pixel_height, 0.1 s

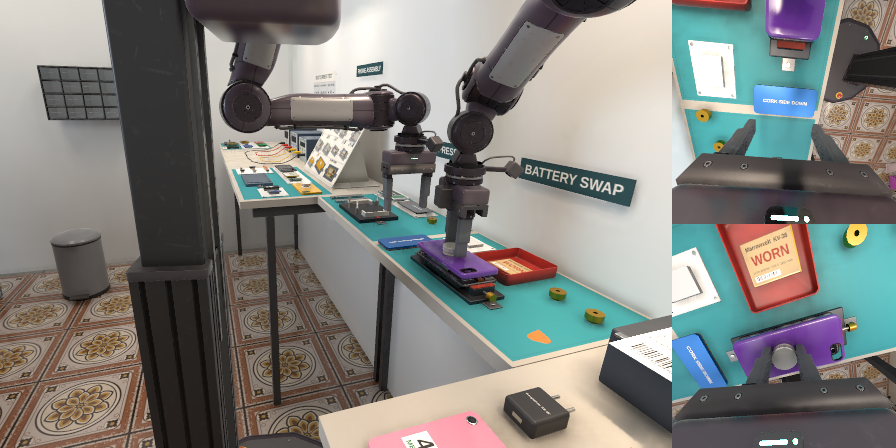R 227 261 670, 0 100 1, 12 1 -99, 34. L 163 230 850, 0 100 0, -95 0 -32, 80. Base. Camera 321, 1 31 95, 100 -2 0

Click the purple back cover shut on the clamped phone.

R455247057500500500488 L405203091 B500500500
